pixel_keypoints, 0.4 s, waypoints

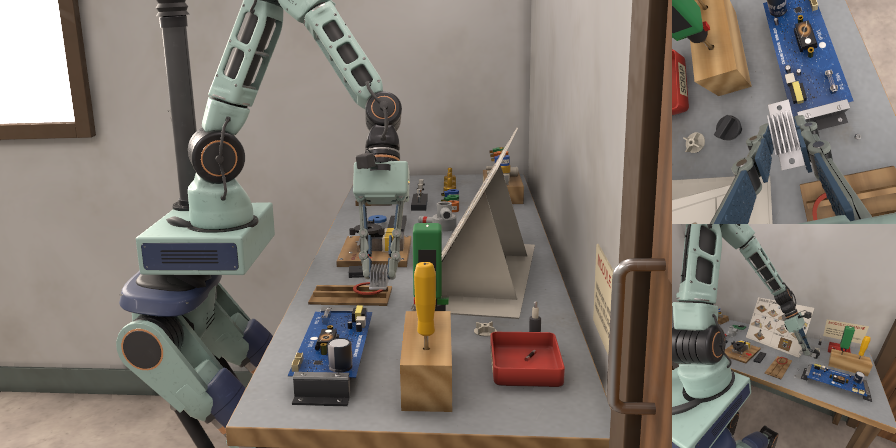R 76 73 1370, -4 97 -24, -99 0 15, 28. Base. Camera 556, -5 -96 -28

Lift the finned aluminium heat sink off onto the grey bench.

R550501522560598524538598523 B500500500
